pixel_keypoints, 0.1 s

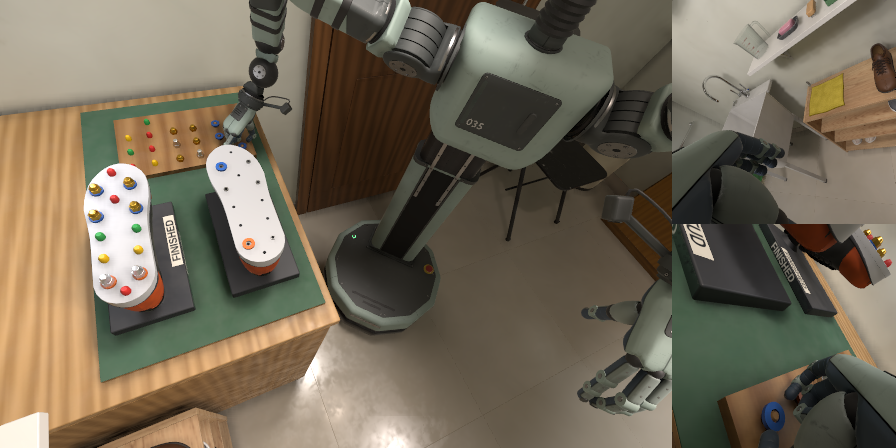R -256 -211 916, -15 52 84, -66 58 -48, 20, tips 13 17 91, 14 62 91, 5 37 62, -8 34 55. L 291 146 386, -15 51 84, 38 -76 53, 81, tips 13 10 103, 18 -89 104, 3 -89 105, -11 -90 102. Base. Camera 737, 15 -52 -84

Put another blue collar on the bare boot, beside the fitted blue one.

R401332504412377506398390502t500499500i500500500m500500500r500500500 L858648500751631500753757500 B500500500
